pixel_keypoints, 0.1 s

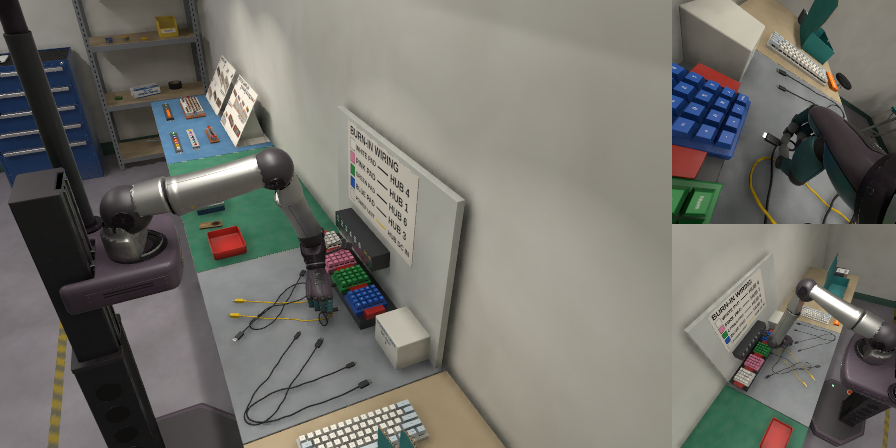R -26 264 1441, 7 87 49, 16 47 -87, 0, tips 17 38 107, 19 52 109, 6 45 62, -11 43 55, -22 42 50. Base. Camera 1838, -2 -84 -54

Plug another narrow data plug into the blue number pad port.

R494579504497625503498631503t501510495i502490493m500500500r500500500l500500500 B500500500
